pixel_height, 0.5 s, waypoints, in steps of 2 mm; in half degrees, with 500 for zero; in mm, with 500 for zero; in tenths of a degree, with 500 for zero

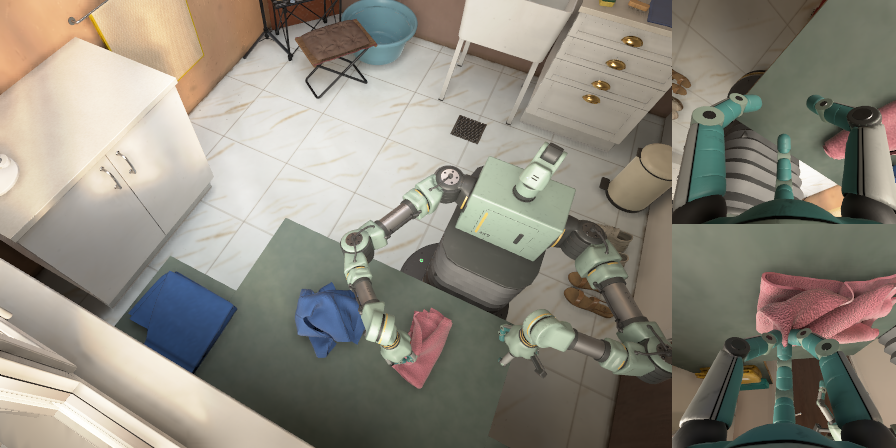R 214 1290 268, 41 90 -13, 79 -27 55, 2, tips 0 -10 147, 9 6 148, -6 4 148. L 524 1276 286, 0 100 -1, -68 -1 -73, 59, tips 0 37 147, 32 -18 147, -32 -19 146. Base. Camera 2183, 0 87 49, 100 0 0

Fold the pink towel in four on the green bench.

R394356439493501480540t500530479i462477464m535479464 L508349454500500500501t500500500i500500500m501501500 B500500500
